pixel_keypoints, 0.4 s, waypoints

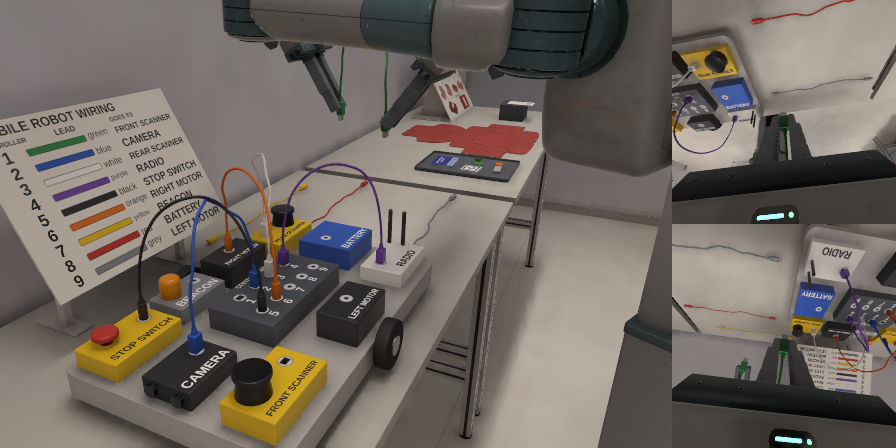R 105 -198 1038, -55 62 56, -45 34 -83, 16. L 2 -261 1190, 46 88 11, 46 -35 82, 16. Base. Camera 542, 0 -92 -39

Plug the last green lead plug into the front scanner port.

R594271499555343493551346505 L474246499501320494497322505 B437605496
